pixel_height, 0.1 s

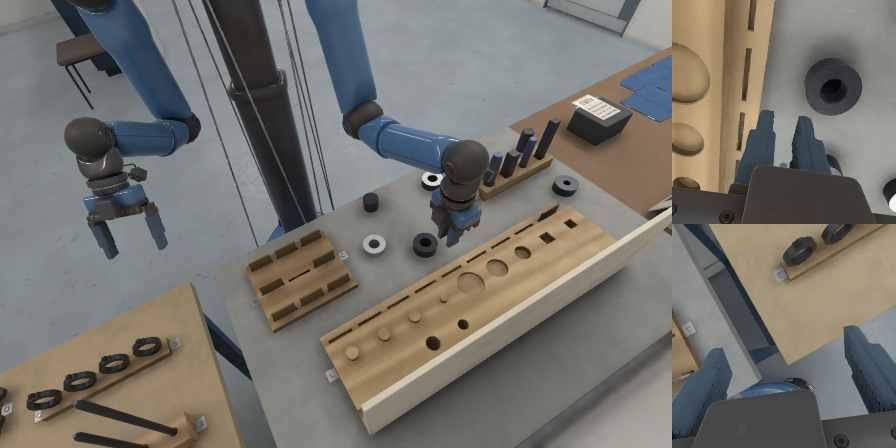R -474 555 404, 7 87 -49, -99 0 -15, 94. L 179 662 456, 1 100 0, -48 0 88, 18. Base. Camera 760, -9 79 61, 99 11 0

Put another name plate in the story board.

R136246205 L425243098500500501500 B500500500
